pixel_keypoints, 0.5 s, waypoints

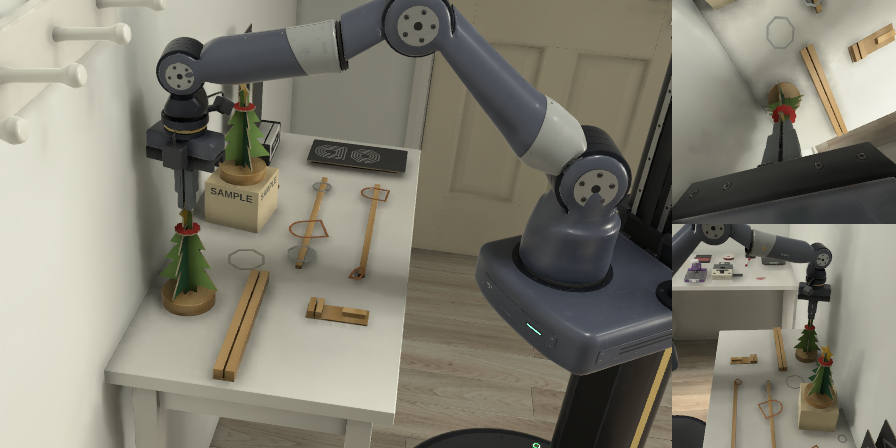R -235 -37 1331, -7 85 53, 94 23 -24, 2. Base. Camera 867, 8 -85 -52

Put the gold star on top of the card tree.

R350363501346463501355467502 B500500500
